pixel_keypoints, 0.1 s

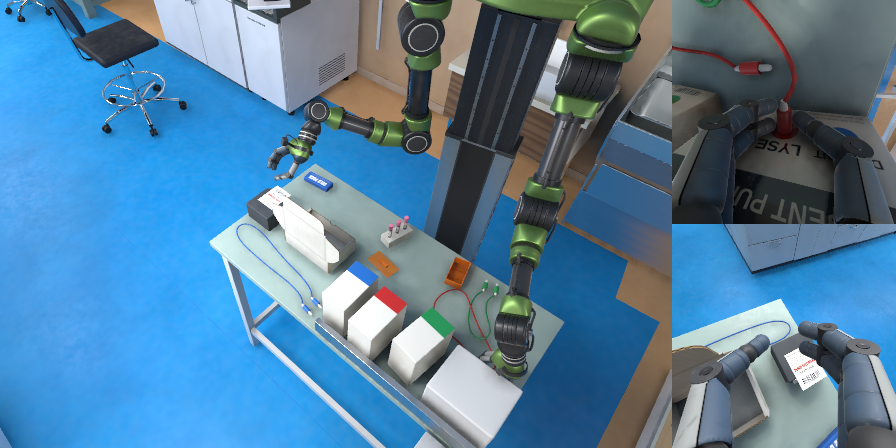R -201 -176 1530, -73 56 39, -39 -81 44, 30, tips 0 -24 145, 12 23 146, -12 23 146. L 434 428 1317, -23 50 83, 62 74 -28, 16, tips 0 17 144, 12 -15 146, -12 -16 146. Base. Camera 2206, 0 -64 -77

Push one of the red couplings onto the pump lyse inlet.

R464387500443430499437410502t500500500i500500500m500500500 L673704499657731497643708501t500509502i500490500m500491500 B500500500
